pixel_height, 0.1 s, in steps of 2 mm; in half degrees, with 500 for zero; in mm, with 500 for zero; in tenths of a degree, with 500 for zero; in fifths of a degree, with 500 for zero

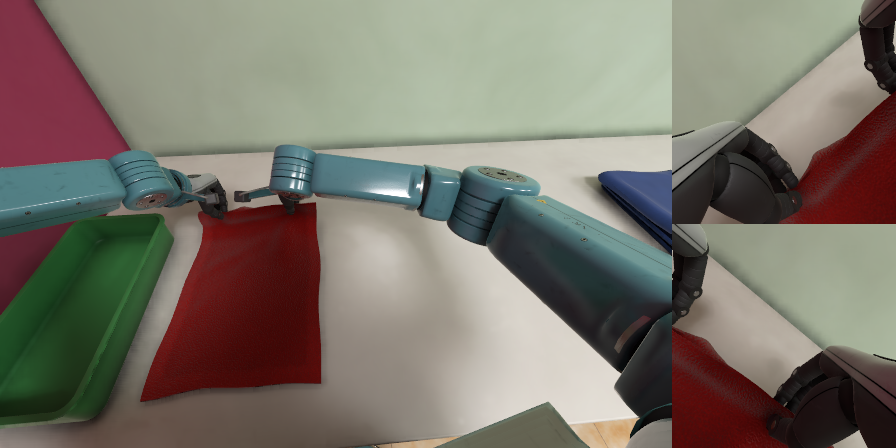R -103 434 438, -9 99 5, -7 -6 100, 4, tips 16 41 121, 21 59 124, 4 61 124. L -264 437 427, 8 99 6, 8 6 -100, 3, tips 16 -40 122, 21 -57 124, 4 -60 124. Base. Head -16 48. Camera 1294, 0 74 67, 100 0 0

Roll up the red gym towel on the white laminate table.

R289200441503500500496t500506498i500496499m500498500 L216205439502500500497t501491497i499506498m500501500 B500500500
